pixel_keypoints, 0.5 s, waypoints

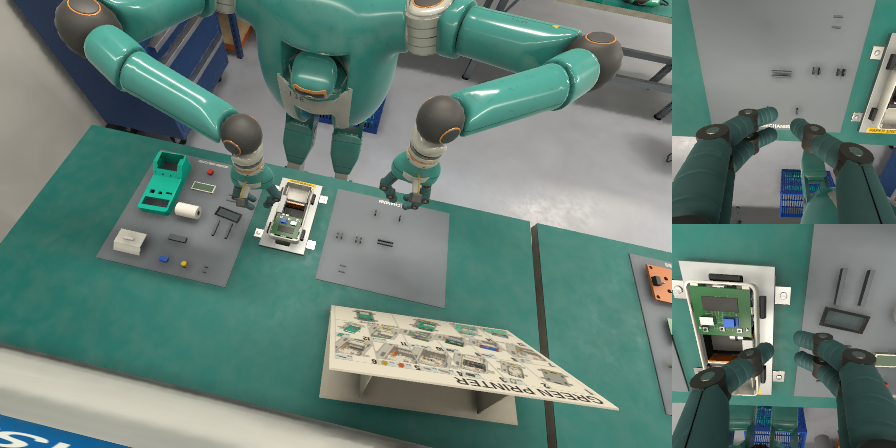R -187 -52 783, -8 46 89, -99 -13 -3, 19, tips 0 -18 146, 12 17 147, -12 17 146. L 142 -55 709, -8 45 89, -98 -22 2, 12, tips 0 15 146, 12 -14 147, -12 -14 147. Base. Camera 761, 8 -46 -89

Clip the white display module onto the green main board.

R380403531400442536384454519t500500500i500500500m500500500 L580411501557460500568464500t500500500i500500500m500501500 B500501500
